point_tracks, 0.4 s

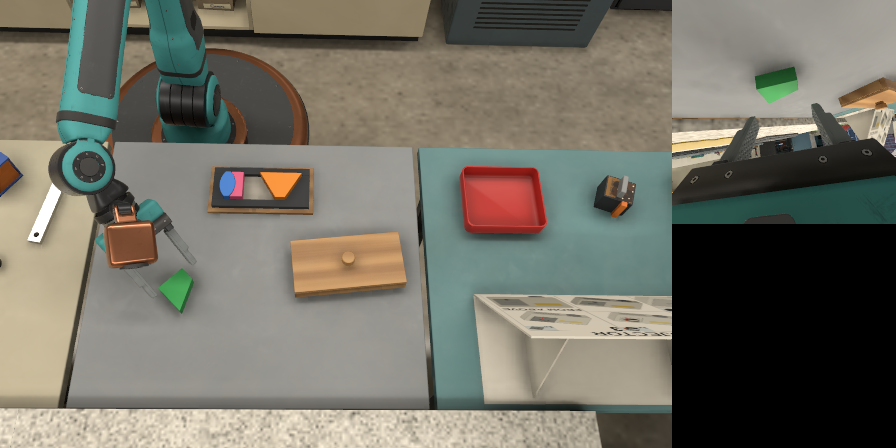R -283 85 1045, 51 77 38, 70 -63 33, 74. Camera 1050, 3 -44 -90
0: (123.4, 218.6, 0.998)
1: (146.6, 291.6, 1.029)
2: (190.3, 255.1, 1.060)

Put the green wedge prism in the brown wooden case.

0: (129.4, 227.4, 1.030)
1: (151.7, 298.0, 1.060)
2: (194.1, 262.3, 1.091)
